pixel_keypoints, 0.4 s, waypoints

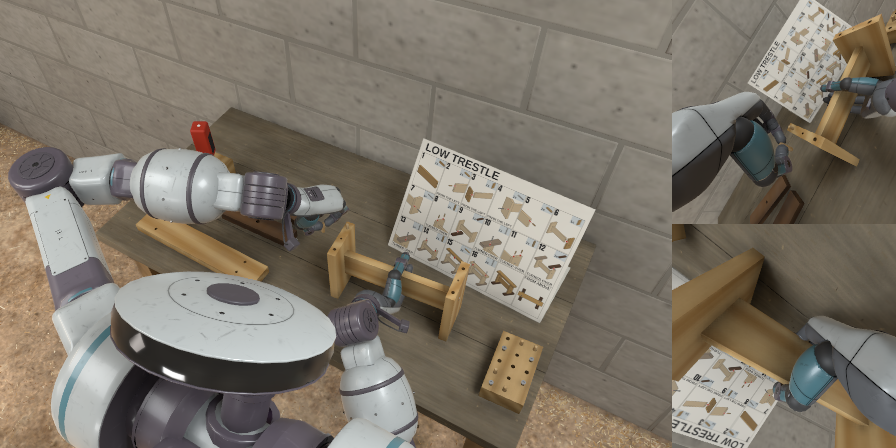R 162 96 1375, 43 -79 43, 11 52 85, 24, tips 22 29 150, 30 81 151, 5 66 151. L -31 1 1312, -2 41 91, -85 47 -24, 0, tips 24 -46 133, 27 -69 135, 9 -55 82. Base. Camera 1222, -4 -64 -77

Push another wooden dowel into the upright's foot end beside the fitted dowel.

R547624499567554504567563495t504543485i500486497m501492497 L488468498483507497492499499t501495498i501504498m500499498
